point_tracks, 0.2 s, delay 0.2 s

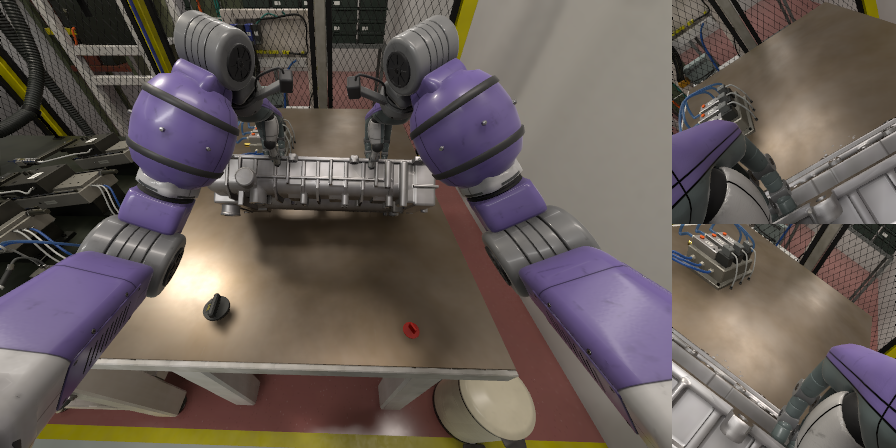R 78 -139 500, -4 74 67, -6 -67 74, 3, tips 18 32 122, 20 53 120, 4 46 126, -13 48 122. L -125 -142 497, 6 75 66, 1 67 -75, 2, tips 14 -36 122, 21 -56 122, 4 -49 126, -12 -57 120. Base. Head 3 45. Camera 1395, 0 -71 -70
0: (380.0, 98.7, 0.419)
1: (371.5, 162.0, 0.491)
2: (369.7, 157.0, 0.508)
3: (0.018, 0.032, 0.122)
4: (0.020, 0.053, 0.120)
5: (0.004, 0.046, 0.126)
6: (-0.013, 0.048, 0.122)
10: (262.4, 96.0, 0.418)
11: (276.3, 159.9, 0.489)
12: (278.1, 155.4, 0.505)
13: (0.014, -0.036, 0.122)
14: (0.021, -0.056, 0.122)
15: (0.004, -0.049, 0.126)
16: (-0.012, -0.057, 0.120)
base: (0.000, 0.000, 0.000)
head: (0.050, 0.780)

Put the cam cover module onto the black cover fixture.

0: (377.9, 90.8, 0.442)
1: (370.7, 153.7, 0.506)
2: (369.2, 150.5, 0.522)
3: (0.021, 0.065, 0.106)
4: (0.020, 0.046, 0.117)
5: (0.006, 0.033, 0.117)
6: (-0.012, 0.041, 0.119)
10: (266.8, 90.7, 0.442)
11: (278.0, 153.6, 0.506)
12: (279.7, 150.4, 0.522)
13: (0.017, -0.065, 0.108)
14: (0.020, -0.050, 0.119)
15: (0.007, -0.023, 0.105)
16: (-0.012, -0.054, 0.119)
